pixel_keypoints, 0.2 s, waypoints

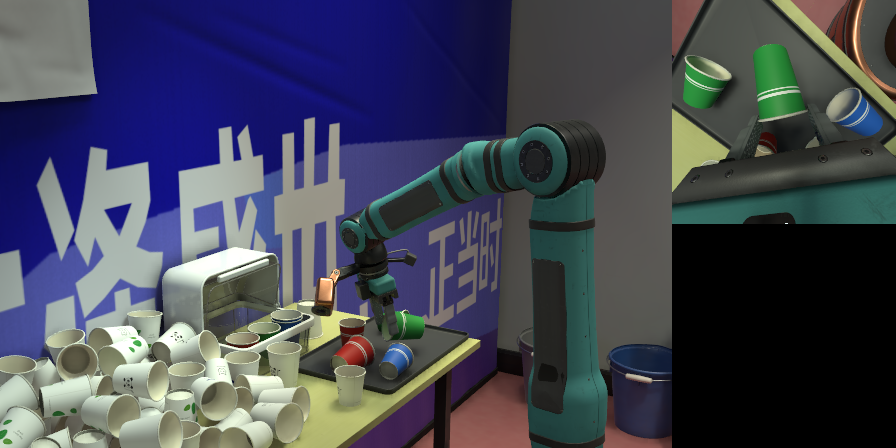R 111 220 1974, 23 92 30, 35 21 -91, 64. Camera 1462, 0 -97 -23

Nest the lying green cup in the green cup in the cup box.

R544534496535606489547622491
